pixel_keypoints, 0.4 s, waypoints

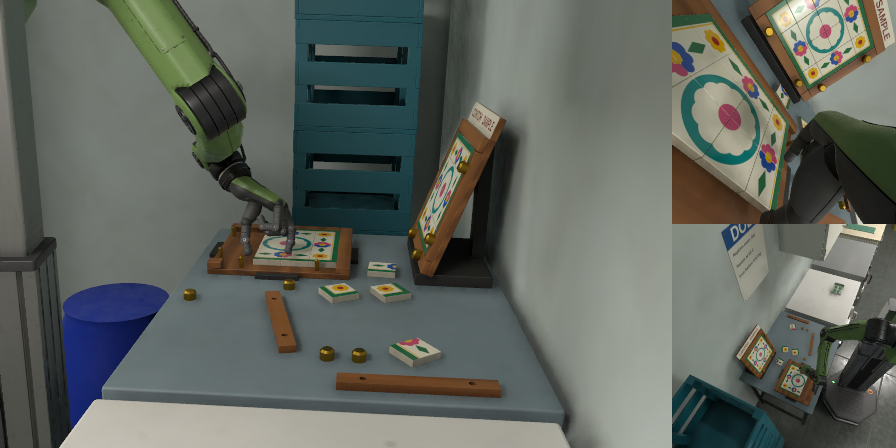R -128 45 1293, 2 98 -18, 99 -5 -16, 41, tips 15 8 124, 14 85 125, 6 44 74, -10 40 66. Base. Camera 1283, 3 -96 -27

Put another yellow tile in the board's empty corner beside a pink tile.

R431431500414524497449521498t500500500i500500500m500500500r500501500 B500500500
